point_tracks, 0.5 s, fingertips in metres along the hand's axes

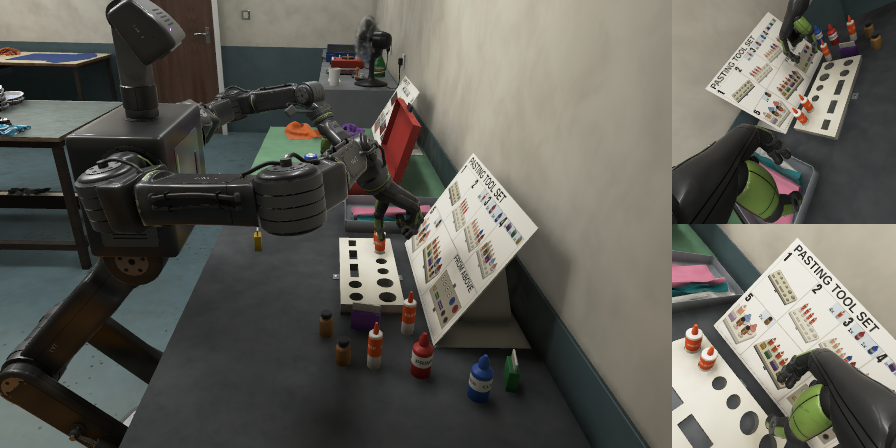R 128 21 1034, -3 89 45, 95 -12 30, 43, tips 15 18 125, 24 76 126, 6 76 125, -10 40 66, -21 39 59. L 1 -145 1308, -1 90 44, -79 -28 55, 43, tips 15 -17 124, 23 -76 126, 7 -76 126, -10 -40 66, -21 -39 60. Base. Camera 620, 2 -90 -44
0: (398.5, 181.3, 0.979)
1: (380.3, 234.3, 1.024)
2: (406.5, 230.5, 1.043)
3 thumb: (0.015, 0.018, 0.125)
4 index: (0.024, 0.076, 0.126)
5 middle: (0.006, 0.076, 0.125)
6 ring: (-0.010, 0.040, 0.066)
7 little: (-0.021, 0.039, 0.059)
10: (335.7, 127.8, 1.256)
11: (326.4, 168.1, 1.326)
12: (344.5, 173.1, 1.291)
13 thumb: (0.015, -0.017, 0.124)
14 index: (0.023, -0.076, 0.126)
15 middle: (0.007, -0.076, 0.126)
16 ring: (-0.010, -0.040, 0.066)
17 little: (-0.021, -0.039, 0.060)
base: (0.000, 0.000, 0.000)

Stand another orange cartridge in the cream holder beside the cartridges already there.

0: (410.4, 200.6, 0.893)
1: (389.5, 256.7, 0.941)
2: (418.9, 253.2, 0.956)
4 index: (0.024, 0.076, 0.125)
5 middle: (0.006, 0.076, 0.126)
10: (335.7, 127.8, 1.256)
11: (326.3, 168.1, 1.326)
12: (344.5, 173.1, 1.291)
